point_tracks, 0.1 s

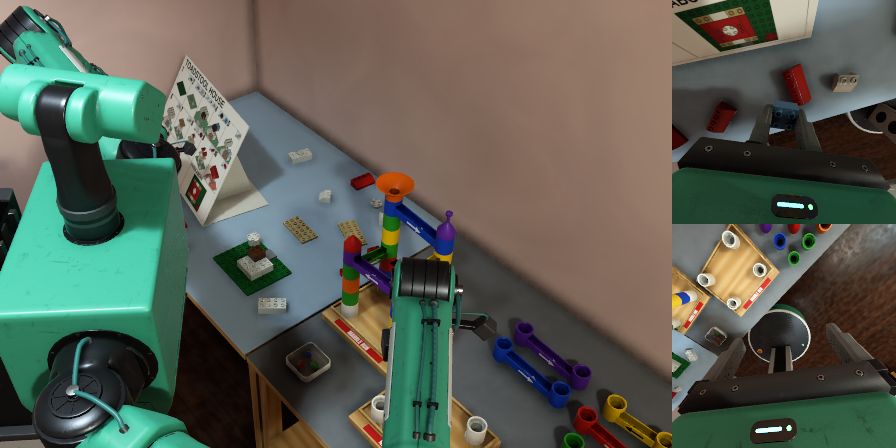R 107 238 1055, -2 76 65, 8 65 -76, 110. L -445 -58 1821, -2 76 65, 16 65 -74, 30. Base. Camera 1234, 2 -76 -65
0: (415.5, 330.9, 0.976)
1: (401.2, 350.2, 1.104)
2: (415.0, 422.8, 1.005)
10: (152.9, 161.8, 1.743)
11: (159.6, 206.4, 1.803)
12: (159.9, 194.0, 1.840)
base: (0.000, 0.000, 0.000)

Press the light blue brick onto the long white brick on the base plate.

0: (415.7, 330.7, 0.977)
1: (401.3, 349.8, 1.104)
2: (415.1, 422.5, 1.006)
10: (168.9, 167.2, 1.718)
11: (175.6, 211.0, 1.781)
12: (174.4, 201.3, 1.810)
